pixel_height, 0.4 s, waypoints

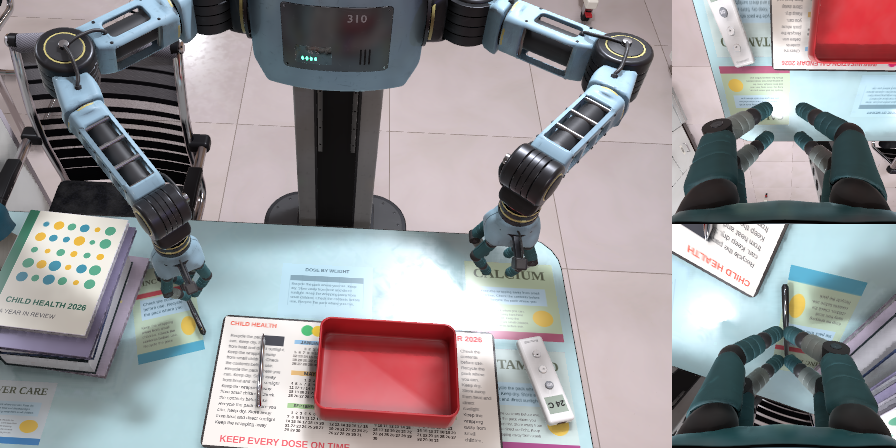R -252 1024 602, 0 100 1, -89 0 -45, 0, tips 19 -8 131, 19 7 131, -19 7 132, -19 -8 132. L 284 918 592, 0 100 0, -100 0 6, 23, tips 19 20 131, 19 -19 131, -19 -19 131, -19 20 131. Camera 1111, 1 81 59, 100 -2 0

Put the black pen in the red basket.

R185290060500497499527t500486500i500515500m500515499r500485499 L497259193500500500501t500500500i500500500m500500500r500500500
